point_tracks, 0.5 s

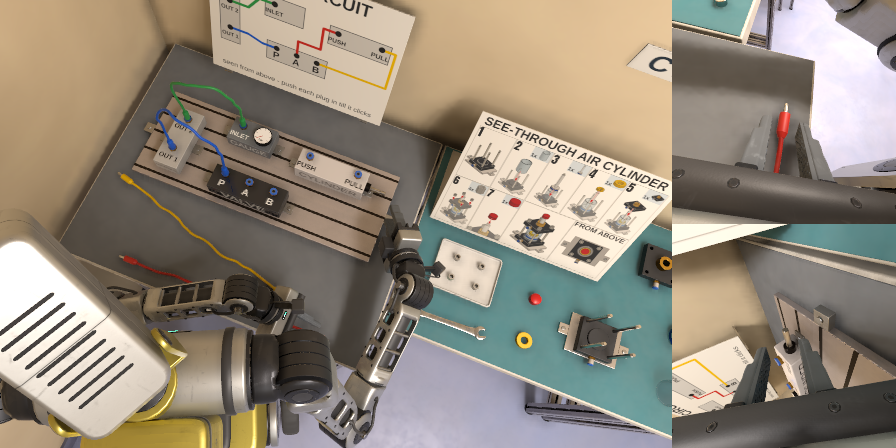R 126 -16 1178, -13 -71 69, -23 70 68, 33. L -54 233 1134, 61 48 62, -38 87 -30, 28. Base. Camera 1182, 6 -30 -95
0: (402.9, 256.2, 1.096)
1: (394.7, 207.4, 1.161)
2: (387.7, 224.0, 1.196)
10: (271.7, 309.8, 1.059)
11: (305.5, 341.2, 1.127)
12: (314.2, 320.5, 1.141)
base: (0.000, 0.000, 0.000)

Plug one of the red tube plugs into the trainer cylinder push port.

0: (403.0, 256.1, 1.096)
1: (394.8, 207.3, 1.161)
2: (387.7, 224.0, 1.196)
10: (277.9, 313.2, 1.072)
11: (311.4, 344.0, 1.139)
12: (319.8, 323.8, 1.153)
